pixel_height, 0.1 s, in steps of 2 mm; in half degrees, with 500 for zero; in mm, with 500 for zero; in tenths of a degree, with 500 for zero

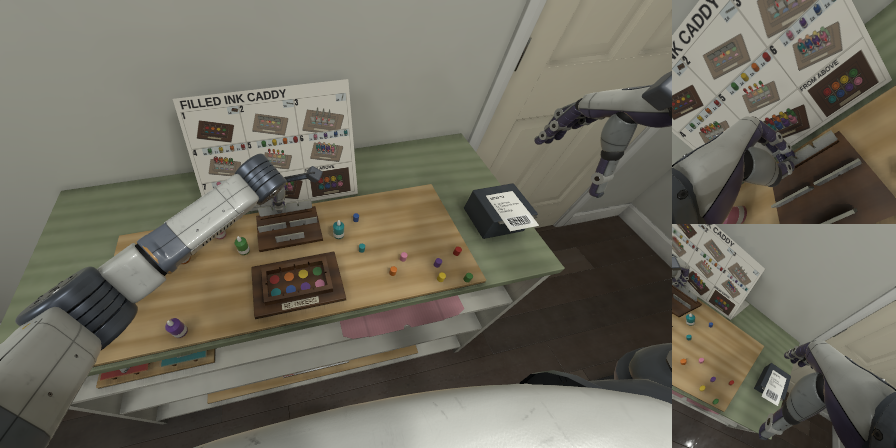R 349 303 348, 0 100 0, -22 0 98, 96, tips 15 -12 123, 21 106 124, 4 106 125, -13 107 122, -28 104 102. L -146 584 502, 0 100 0, 23 0 -97, 0, tips 15 -39 124, 24 -53 126, 6 -53 126, -10 -40 58, -21 -41 52. Base. Camera 1448, 0 80 60, 100 0 0

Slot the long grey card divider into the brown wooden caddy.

R568160573 L277203437t501490497i499505498m500505498r500499499l500500500
